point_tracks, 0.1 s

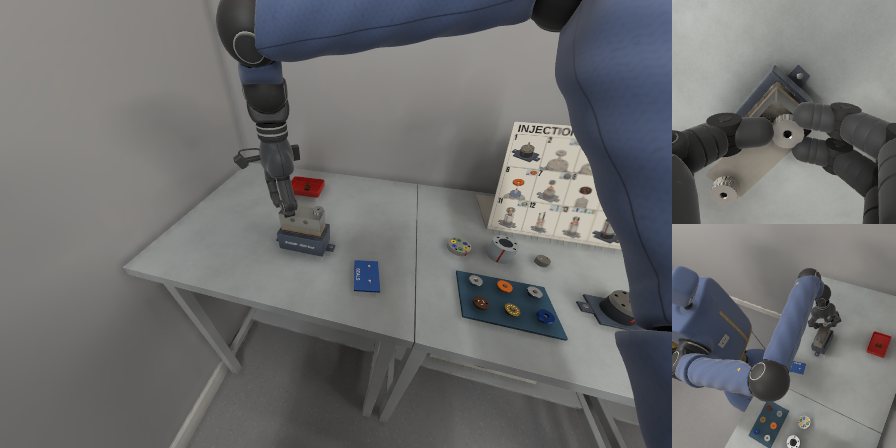R -127 -41 604, 0 76 65, -40 -60 70, 14, tips 0 -19 158, 15 17 160, -15 18 160. Base. Head 3 40. Camera 479, 0 -76 -65
0: (276.8, 162.3, 0.526)
1: (286.0, 210.3, 0.592)
2: (282.6, 202.8, 0.616)
3: (0.000, -0.019, 0.158)
4: (0.015, 0.017, 0.160)
5: (-0.015, 0.018, 0.160)
base: (0.000, 0.000, 0.000)
head: (0.053, 0.701)

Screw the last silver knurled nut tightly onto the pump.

0: (276.9, 162.3, 0.526)
1: (285.3, 208.7, 0.597)
2: (283.3, 204.3, 0.611)
3: (0.000, -0.013, 0.155)
4: (0.015, 0.014, 0.159)
5: (-0.015, 0.012, 0.157)
head: (0.055, 0.701)
